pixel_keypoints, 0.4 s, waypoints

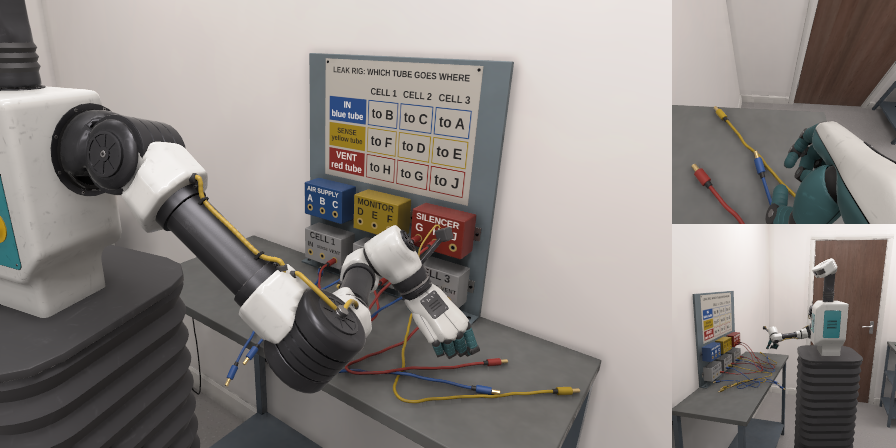R 223 223 920, 31 72 62, 50 42 -75, 11, tips 18 28 106, 17 65 108, 6 43 74, -10 40 66, -21 39 60. Base. Camera 636, 1 -93 -36

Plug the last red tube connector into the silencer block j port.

R607618499612670502626688497t500500500i500500500m500500500r500500499l500500499 B487452500
